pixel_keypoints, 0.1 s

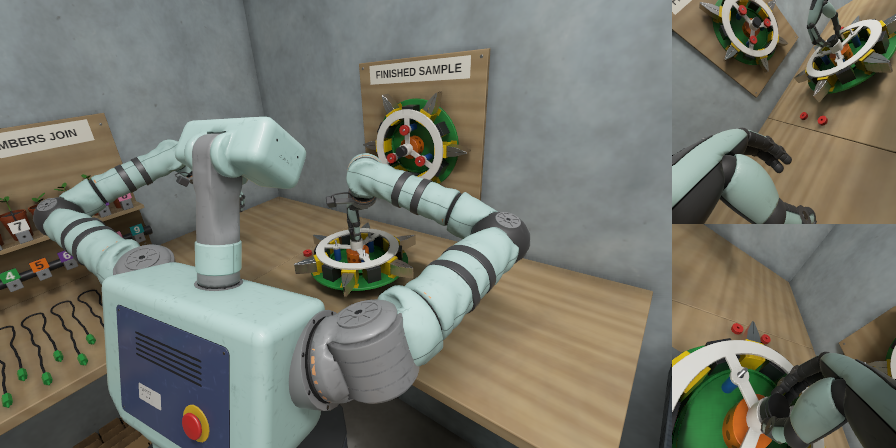R 49 26 890, 7 93 37, -11 -36 92, 19, tips 12 22 104, 19 54 105, 5 55 104. L -306 -39 1009, 11 91 40, -90 27 -35, 49, tips 13 -9 104, 20 -70 105, 5 -70 105. Base. Camera 1363, -11 -91 -41

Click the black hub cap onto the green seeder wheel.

R516452505520522512518516497t504526491i498485495m500489496 L383418500383482502404475499t500500501i500500500m500500500 B500500500
